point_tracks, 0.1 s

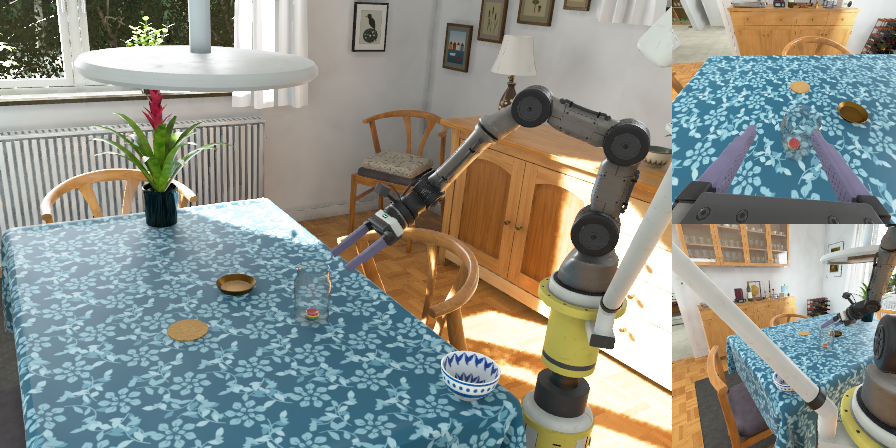R 17 75 1370, -79 60 -11, -35 -30 89, 80. Camera 722, 5 -93 -36
0: (385.7, 224.0, 1.383)
1: (351.5, 265.4, 1.325)
2: (334.8, 249.5, 1.414)

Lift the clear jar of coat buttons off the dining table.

0: (381.1, 224.4, 1.398)
1: (345.6, 264.6, 1.343)
2: (329.9, 247.0, 1.431)
